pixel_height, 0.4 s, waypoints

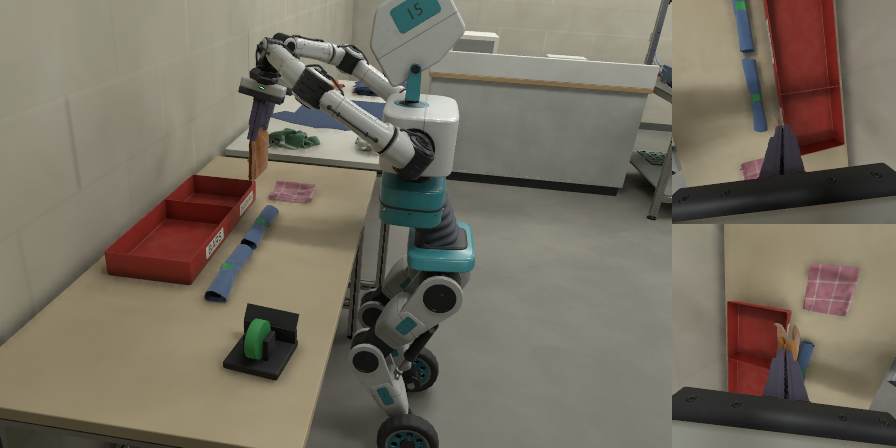R -208 490 1791, -23 97 -9, 97 21 -15, 2. L -228 490 1673, -22 98 -4, -97 -21 15, 2. Base. Camera 770, 2 42 91, 100 -5 0

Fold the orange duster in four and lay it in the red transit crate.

R244126271502500513498 L232136271502500514498 B500500500
